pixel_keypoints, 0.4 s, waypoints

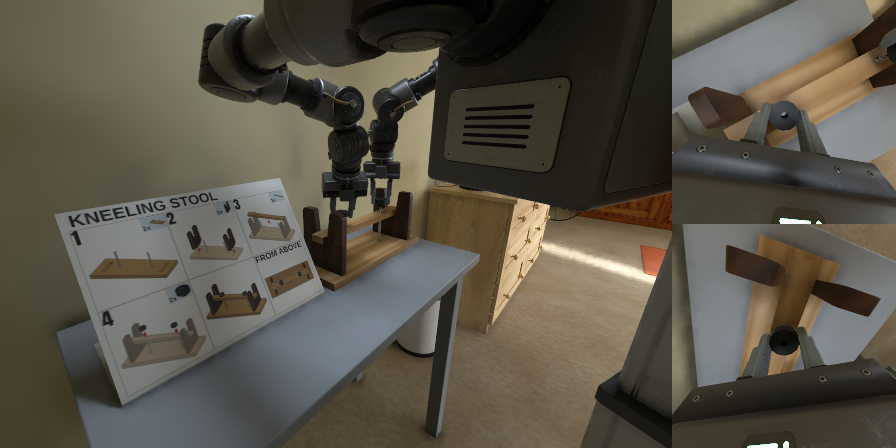R 143 -76 957, 1 95 32, 98 6 -21, 36. L 16 -30 818, -6 71 70, 99 -4 13, 37. Base. Camera 393, 0 -95 -32

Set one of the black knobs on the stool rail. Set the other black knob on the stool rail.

R545412503541468500546469507 L508435505509487501501488507 B500500500
